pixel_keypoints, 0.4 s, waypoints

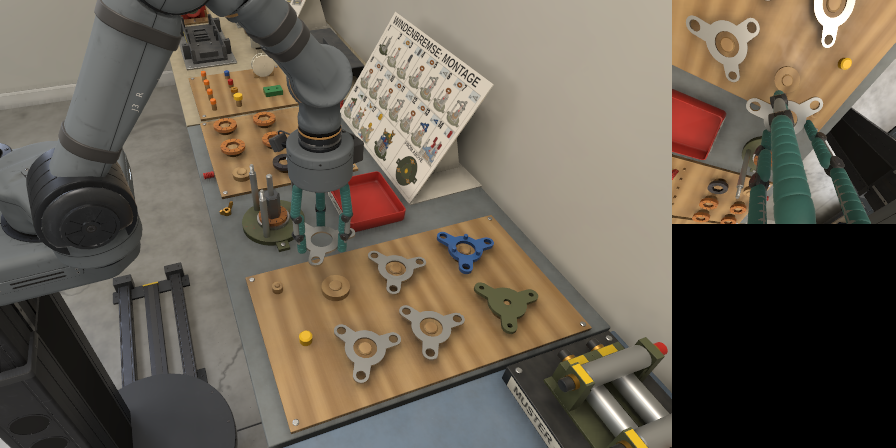R -25 23 842, -1 73 68, 6 68 -73, 63. Base. Camera 1549, 1 -73 -68

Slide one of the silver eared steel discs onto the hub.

R438324547443395538442430548 B500500500
